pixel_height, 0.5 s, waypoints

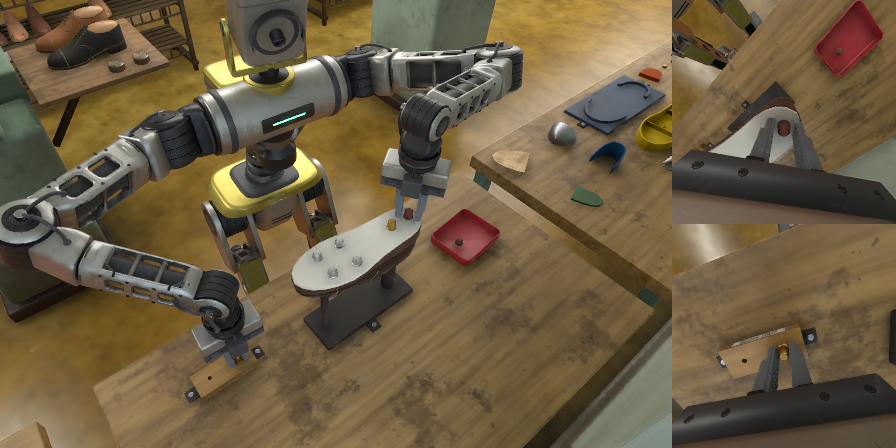R -181 828 411, 0 100 0, 84 0 55, 16. L 140 640 609, 0 100 0, 95 0 -31, 26. Base. Camera 862, 0 74 67, 100 -1 0

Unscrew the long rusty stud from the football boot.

R236355035500500500484 L408210223500493500474
